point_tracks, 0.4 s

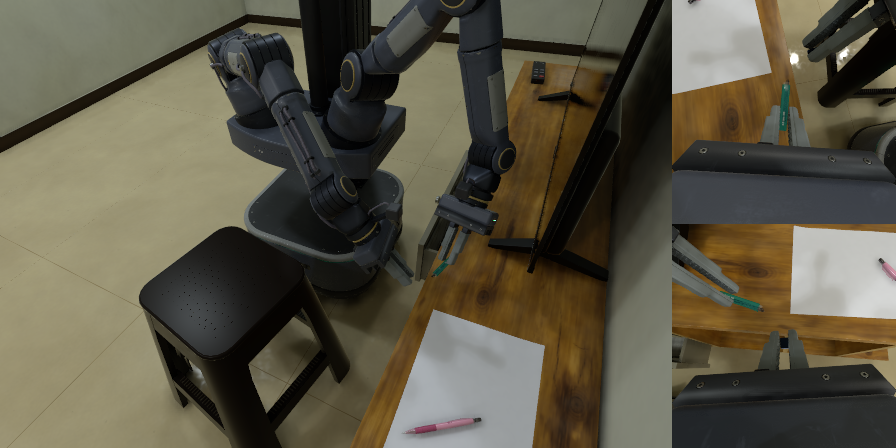R 141 106 800, 65 70 29, -34 61 -72, 11. L 235 69 830, -32 92 23, -72 -39 57, 10. Camera 699, -7 -72 -69
0: (367.6, 234.1, 0.765)
1: (406.5, 270.0, 0.811)
2: (403.3, 280.7, 0.789)
10: (469.7, 202.6, 0.803)
11: (440.7, 252.8, 0.839)
12: (453.5, 259.1, 0.821)

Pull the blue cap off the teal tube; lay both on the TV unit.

0: (395.8, 239.3, 0.793)
1: (431.3, 279.7, 0.825)
2: (427.4, 286.3, 0.813)
10: (487.0, 206.7, 0.826)
11: (465.3, 258.5, 0.858)
12: (474.8, 261.6, 0.849)
